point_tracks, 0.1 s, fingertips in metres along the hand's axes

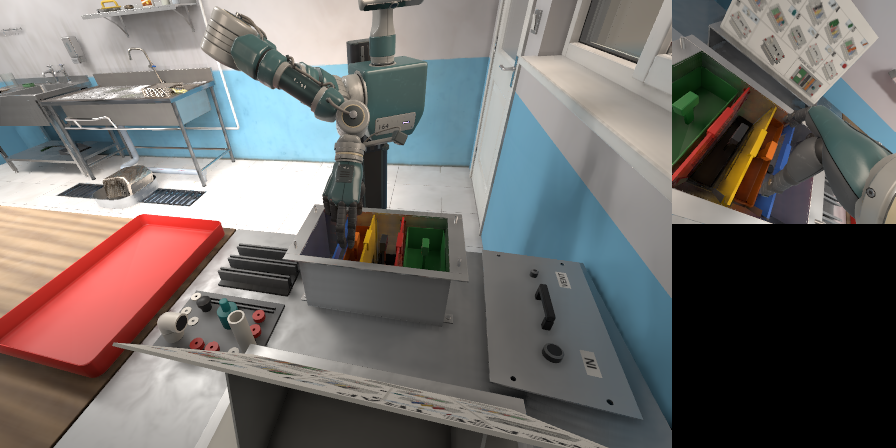R 38 3 687, 9 80 60, -27 60 -76, 96, tips 15 -12 123, 24 106 124, 6 106 125, -10 40 66, -22 39 59. Base. Camera 587, -9 -81 -58
0: (348.8, 176.4, 0.616)
1: (357.8, 209.6, 0.731)
2: (345.9, 241.2, 0.644)
3 thumb: (0.015, -0.012, 0.123)
4 index: (0.024, 0.106, 0.124)
5 middle: (0.006, 0.106, 0.125)
6 ring: (-0.010, 0.040, 0.066)
7 little: (-0.022, 0.039, 0.059)
base: (0.000, 0.000, 0.000)

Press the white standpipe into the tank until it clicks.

0: (345.5, 169.7, 0.598)
1: (353.0, 206.3, 0.710)
2: (341.2, 235.1, 0.629)
3 thumb: (0.015, 0.001, 0.124)
4 index: (0.024, 0.097, 0.125)
5 middle: (0.006, 0.096, 0.125)
7 little: (-0.021, 0.039, 0.059)
